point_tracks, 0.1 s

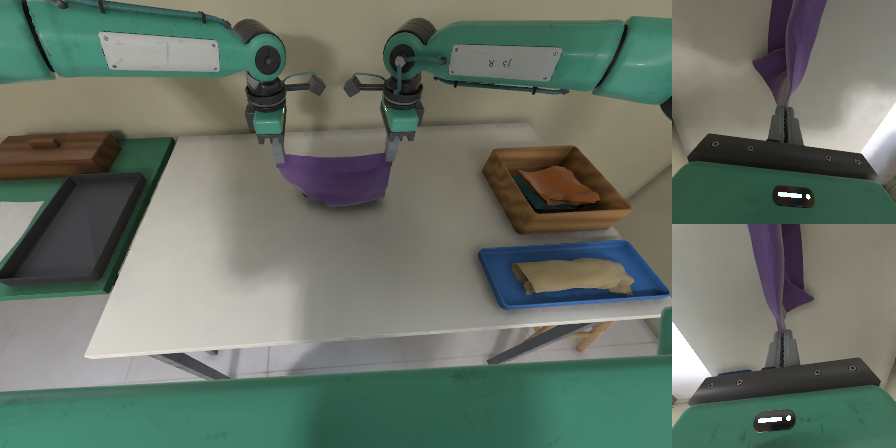R 118 -153 614, -1 60 80, -6 -80 60, 2. L -121 -148 608, 1 60 80, 6 80 -60, 3. Head -3 53. Camera 573, 0 -60 -80
0: (399.2, 101.0, 0.518)
1: (389.8, 156.5, 0.607)
2: (388.0, 149.9, 0.621)
10: (268.0, 102.8, 0.511)
11: (278.7, 158.3, 0.601)
12: (279.3, 151.5, 0.614)
head: (-0.050, 0.923)

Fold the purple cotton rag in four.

0: (399.5, 122.1, 0.521)
1: (390.0, 174.0, 0.610)
2: (388.3, 167.5, 0.623)
10: (269.1, 124.2, 0.516)
11: (279.6, 175.9, 0.606)
12: (280.2, 169.5, 0.618)
